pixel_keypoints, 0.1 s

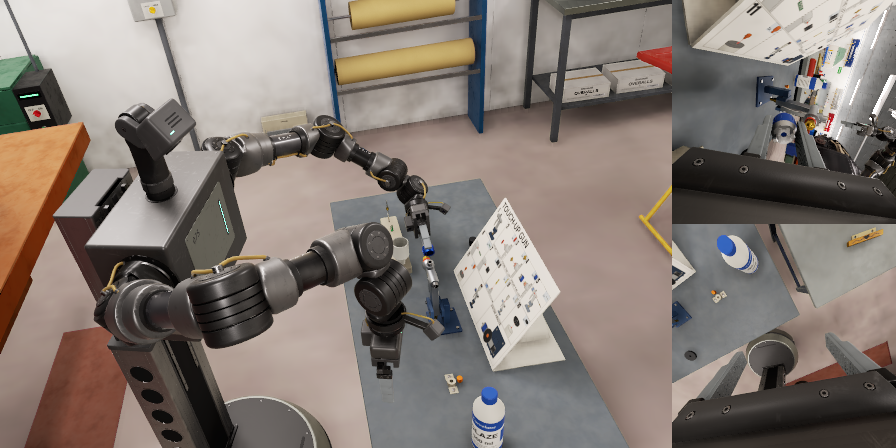R 102 266 1107, 12 79 61, -17 62 -77, 110. L 260 70 1702, 14 82 -56, -17 -54 -83, 31. Base. Camera 1967, -12 -79 -61

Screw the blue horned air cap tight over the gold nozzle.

R550647500 L579490499587528494590542487 B500500500
